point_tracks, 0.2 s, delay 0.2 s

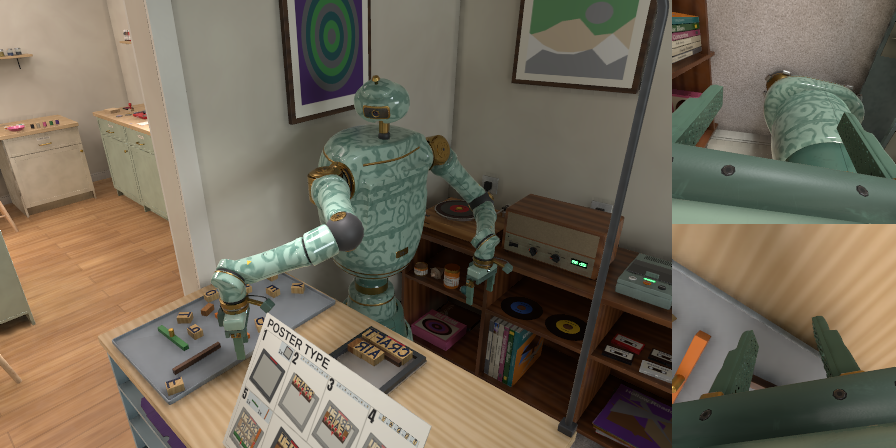R -239 312 1211, 5 90 44, 6 43 -90, 53. L 504 246 1664, 4 90 42, -76 30 -57, 110. Base. Camera 1711, -4 -90 -42
0: (234.8, 306.7, 1.159)
1: (243.1, 336.0, 1.244)
2: (239.7, 355.1, 1.178)
10: (481.9, 263.5, 1.613)
11: (467.6, 300.6, 1.627)
12: (489.4, 286.2, 1.701)
base: (0.000, 0.000, 0.000)

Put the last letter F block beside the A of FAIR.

0: (192.4, 318.0, 1.124)
1: (212.1, 349.2, 1.202)
2: (189.1, 366.3, 1.149)
